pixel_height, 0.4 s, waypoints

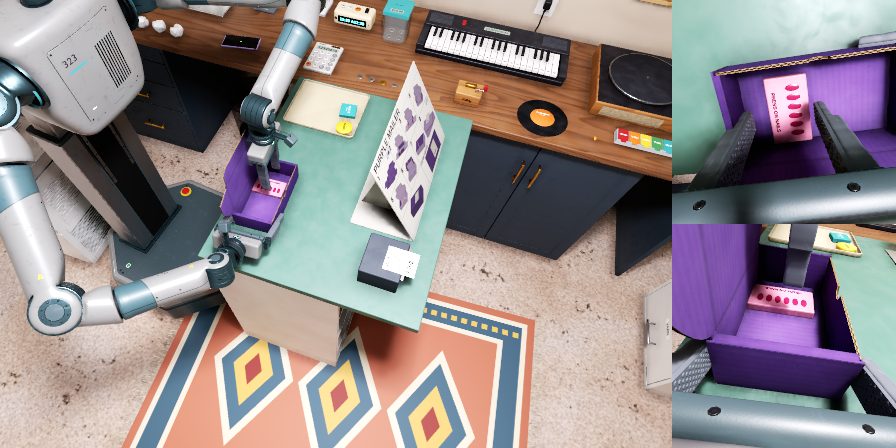R -214 1078 662, 25 40 88, 96 0 -27, 120. L -182 1034 766, 0 100 0, -28 0 -96, 67. Base. Camera 1101, 1 86 50, 100 -1 0

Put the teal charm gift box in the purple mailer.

R258212022500500500493 L290148097500498500500 B500500500
